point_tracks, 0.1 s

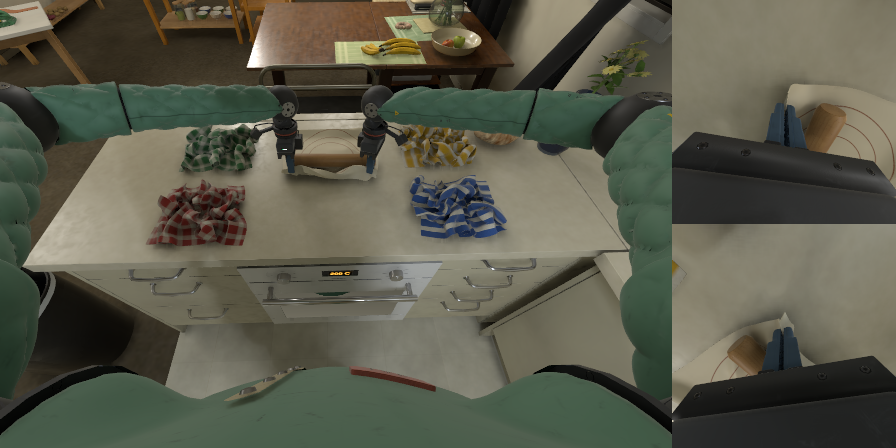R 110 -176 873, 0 66 75, -37 70 -62, 2. L -142 -178 875, 0 66 75, 0 -75 66, 3. Base. Head 0 55. Camera 1580, 0 -57 -82
0: (373.4, 133.6, 0.783)
1: (370.4, 165.7, 0.880)
2: (368.4, 169.7, 0.866)
10: (285.2, 133.0, 0.786)
11: (290.8, 165.0, 0.883)
12: (290.1, 169.4, 0.868)
base: (0.000, 0.000, 0.000)
head: (-0.002, 0.959)

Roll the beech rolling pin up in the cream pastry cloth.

0: (374.7, 125.9, 0.786)
1: (371.3, 160.4, 0.878)
2: (370.1, 163.7, 0.864)
10: (285.0, 125.6, 0.788)
11: (290.4, 159.6, 0.881)
12: (289.5, 163.9, 0.863)
